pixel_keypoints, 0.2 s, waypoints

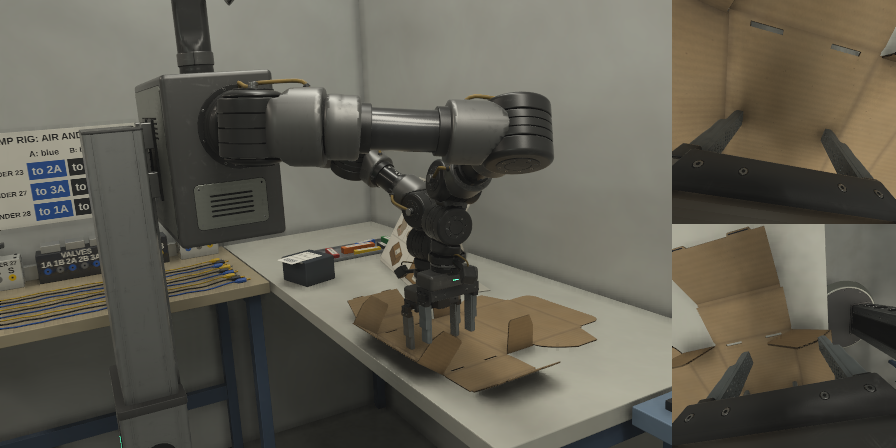R 215 203 1145, 6 98 20, -88 15 -45, 91. L 212 245 1309, 7 98 20, 88 -16 45, 109. Base. Camera 540, -7 -98 -21

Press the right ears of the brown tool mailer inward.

R625559513646639512604657515 L593595502619662503570684501 B500500500
